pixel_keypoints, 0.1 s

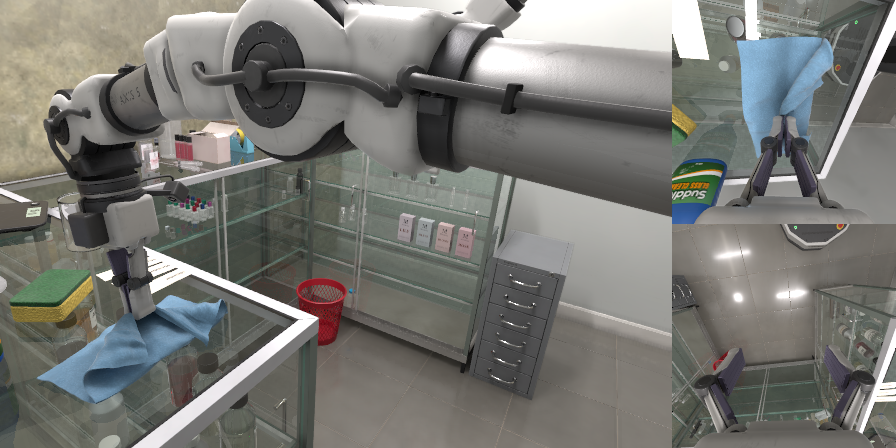R 196 -100 760, -5 93 36, -61 26 -75, 96. L -242 98 516, 7 95 30, 89 7 -45, 1. Camera 1346, 5 -93 -36

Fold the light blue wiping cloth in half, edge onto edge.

R617313500 L280480502306621505297617501
